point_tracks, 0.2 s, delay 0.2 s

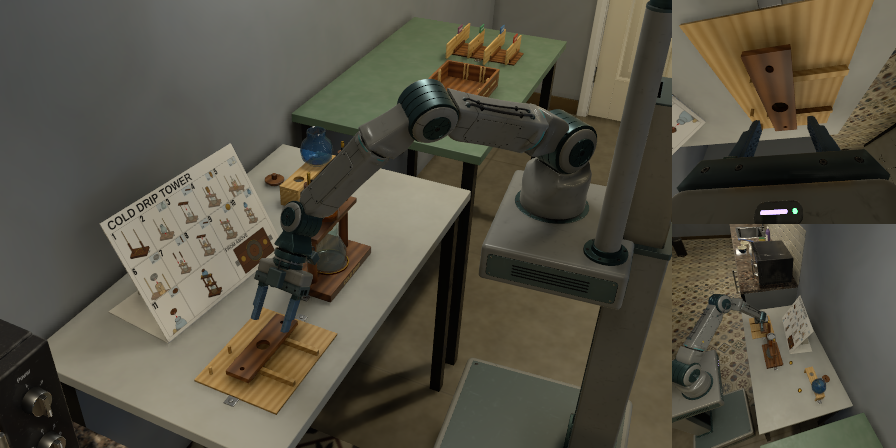R -137 203 1622, -29 95 8, 86 30 -42, 66. Base. Camera 1167, -1 -83 -56
0: (286.2, 265.3, 1.613)
1: (253.5, 312.2, 1.640)
2: (286.8, 326.4, 1.604)
base: (0.000, 0.000, 0.000)

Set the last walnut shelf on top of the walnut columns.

0: (280.0, 272.2, 1.628)
1: (245.3, 320.3, 1.635)
2: (279.7, 332.8, 1.601)
